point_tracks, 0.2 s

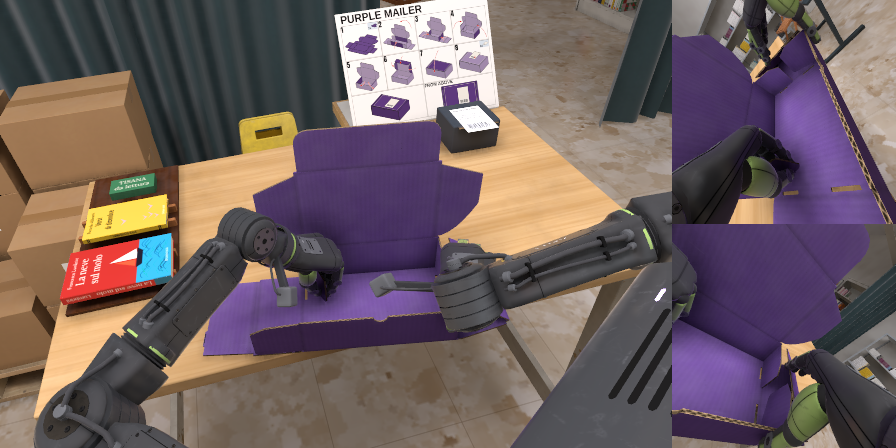R 185 105 772, 16 56 81, 18 -82 54, 96, tips 14 -11 123, 20 104 125, 4 107 125, -12 107 121, -28 104 102. L -28 114 855, -3 62 79, -91 31 -28, 0, tips 17 -43 123, 24 -56 125, 4 -53 125, -12 -51 121, -26 -50 108. Base. Camera 1461, -6 -76 -64
0: (454.5, 250.4, 0.675)
1: (449.9, 324.0, 0.741)
2: (453.8, 257.9, 0.803)
3: (0.014, -0.011, 0.123)
4: (0.020, 0.104, 0.125)
5: (0.004, 0.107, 0.125)
6: (-0.012, 0.107, 0.121)
7: (-0.028, 0.104, 0.102)
10: (319.5, 248.3, 0.761)
11: (313.8, 289.9, 0.852)
12: (324.3, 286.0, 0.858)
13: (0.017, -0.043, 0.123)
14: (0.024, -0.056, 0.125)
15: (0.004, -0.053, 0.125)
16: (-0.012, -0.051, 0.121)
17: (-0.026, -0.050, 0.108)
base: (0.000, 0.000, 0.000)

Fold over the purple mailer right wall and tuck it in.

0: (440.3, 248.5, 0.681)
1: (448.0, 321.4, 0.745)
2: (449.4, 255.2, 0.806)
3: (0.016, -0.009, 0.123)
4: (0.021, 0.106, 0.124)
7: (-0.028, 0.105, 0.102)
10: (320.4, 254.1, 0.772)
11: (314.0, 295.9, 0.862)
12: (324.4, 292.2, 0.867)
13: (0.019, -0.072, 0.109)
14: (0.020, -0.038, 0.118)
15: (0.004, -0.044, 0.121)
16: (-0.012, -0.049, 0.120)
17: (-0.027, -0.050, 0.109)
